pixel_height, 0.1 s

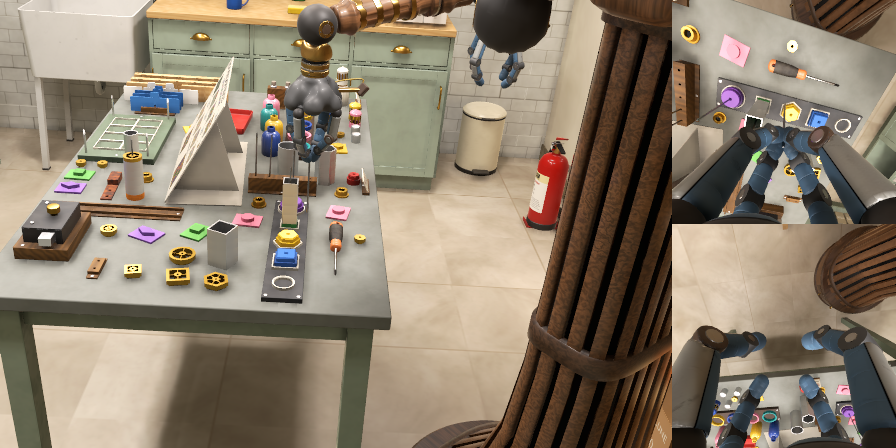R 449 565 1903, 0 100 0, -78 0 -62, 69, tips 0 -45 179, 44 0 179, 0 44 179, -44 0 179. L -15 644 1505, 0 100 1, 87 1 -49, 0, tips 0 8 179, 9 0 179, 0 -10 179, -9 -1 179. Base. Camera 872, 3 48 88, 100 -6 0

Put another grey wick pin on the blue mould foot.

R491076307500500500499t500500500i500500500m500501500r499500500 L302162226499501500500t500486491i478500485m500521486r522500485
